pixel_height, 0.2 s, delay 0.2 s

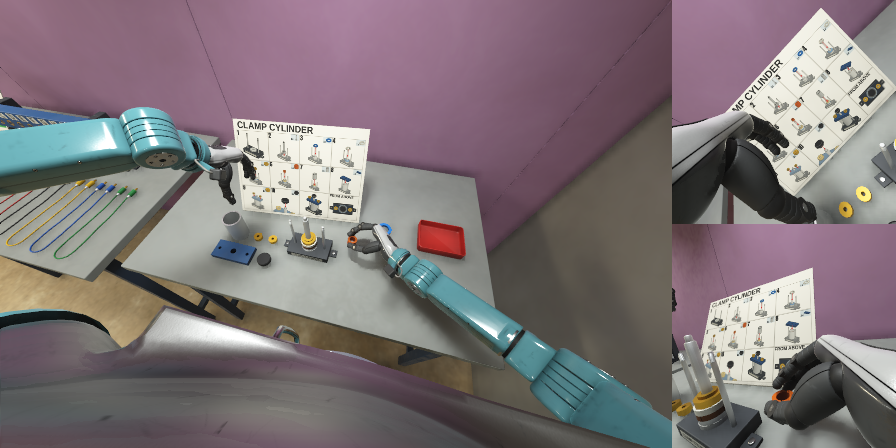R 47 560 347, -84 50 23, 12 -25 96, 18, tips 16 30 124, 21 61 125, 4 66 126. L -236 397 400, 0 100 0, -24 0 -97, 74, tips 15 -2 125, 24 -91 126, 6 -92 125. Base. Head 14 54. Camera 634, 0 81 58, 100 0 0

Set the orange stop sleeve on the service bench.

R350246028500500500498t499502500i500500500m500497499 L240186237500500500501t500500500i500500500m500500500 B500500500
